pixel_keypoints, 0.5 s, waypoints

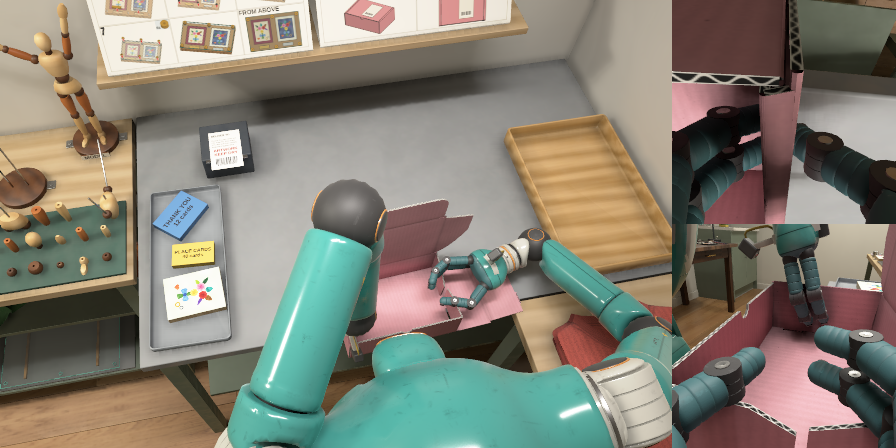R 218 141 1182, -89 41 -18, -45 -81 37, 27, tips 0 -20 144, 12 26 146, -12 22 146. L 10 204 1195, -9 21 97, -97 20 -14, 4, tips 0 8 142, 12 -14 145, -12 -13 146. Base. Camera 1944, 1 -52 -85

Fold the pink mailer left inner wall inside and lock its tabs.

R651569510610622507596588510t500493501i500499500m500503500 L503641499500644501508641499t500481490i500514495m500521491 B500500500
